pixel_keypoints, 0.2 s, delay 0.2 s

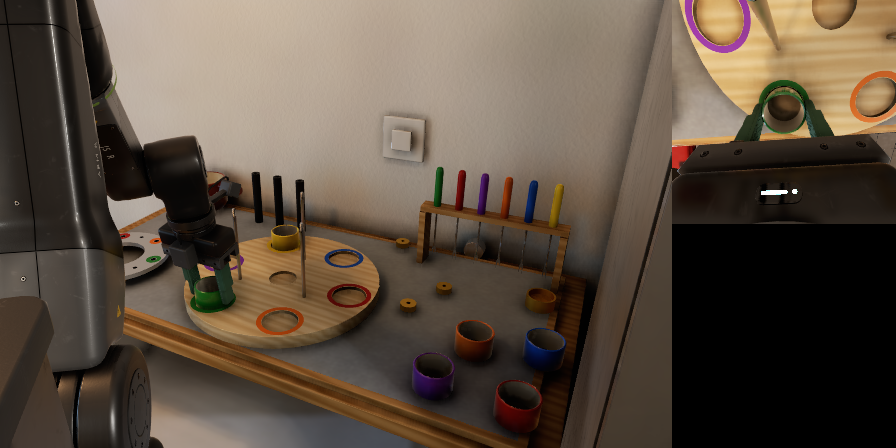R -201 107 858, 8 84 54, 89 19 -41, 53. Base. Camera 511, -1 -91 -42

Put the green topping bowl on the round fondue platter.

R359506501356589504396607499 B500500500
